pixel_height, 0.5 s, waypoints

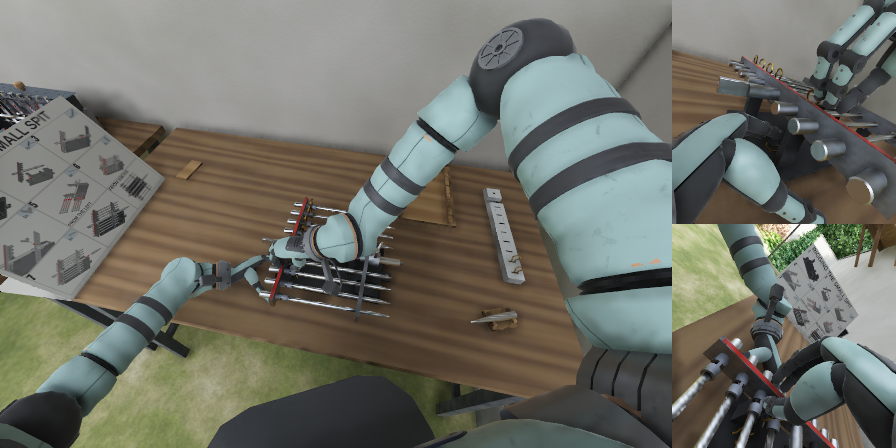R -94 507 293, -17 98 13, -95 -20 24, 16, tips 13 25 104, 18 54 105, 4 53 106. L -118 587 295, 85 39 -36, -40 0 -92, 81, tips 13 10 103, 18 -89 104, 5 -89 105. Base. Camera 612, 2 78 63, 100 -2 0

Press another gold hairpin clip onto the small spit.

R286264105500500500501t500500500i500500500m500500500 L278280025500500500499t500500500i500500500m497499500 B500500500
